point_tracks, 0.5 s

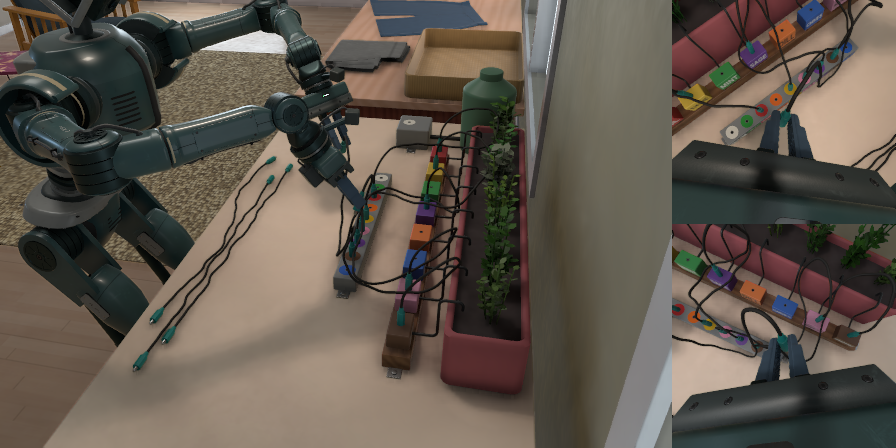R 36 -45 1127, 57 66 49, 37 33 -87, 12. L 12 -179 1376, 39 91 12, -86 41 -29, 13. Base. Camera 780, -3 -84 -54
0: (316.1, 150.4, 1.068)
1: (351.2, 195.4, 1.141)
2: (358.3, 200.7, 1.113)
10: (319.0, 90.7, 1.361)
11: (334.1, 144.5, 1.371)
12: (346.8, 139.0, 1.381)
base: (0.000, 0.000, 0.000)

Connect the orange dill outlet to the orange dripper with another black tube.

0: (352.7, 144.5, 1.128)
1: (399.2, 176.4, 1.187)
2: (402.2, 180.8, 1.169)
10: (332.4, 100.7, 1.380)
11: (357.2, 147.6, 1.362)
12: (364.2, 144.3, 1.371)
